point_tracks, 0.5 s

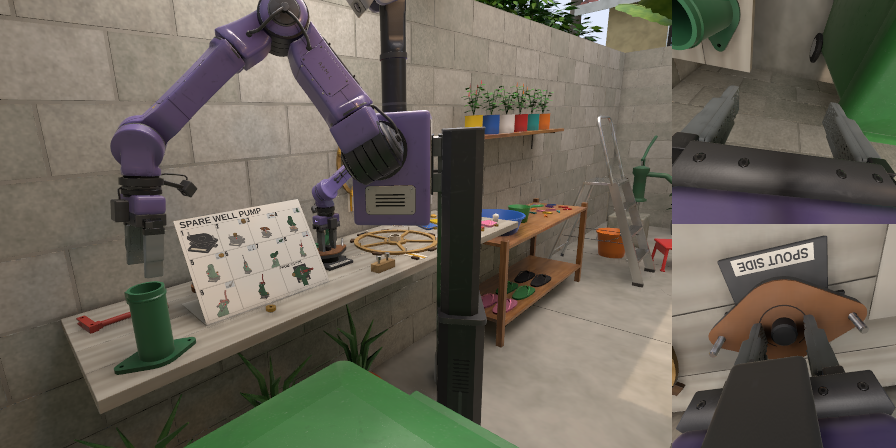R -32 85 1457, 5 97 23, -75 19 -64, 44. L -340 70 684, -5 99 15, 67 14 -73, 94. Base. Camera 1282, -5 -97 -23
0: (324.9, 214.4, 1.429)
1: (332.9, 243.6, 1.477)
2: (320.0, 247.3, 1.437)
10: (141.0, 194.8, 0.666)
11: (153.8, 269.7, 0.643)
12: (133.6, 255.8, 0.725)
base: (0.000, 0.000, 0.000)

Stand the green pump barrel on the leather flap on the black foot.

10: (180.5, 266.7, 0.710)
11: (194.6, 335.1, 0.725)
12: (135.7, 318.4, 0.722)
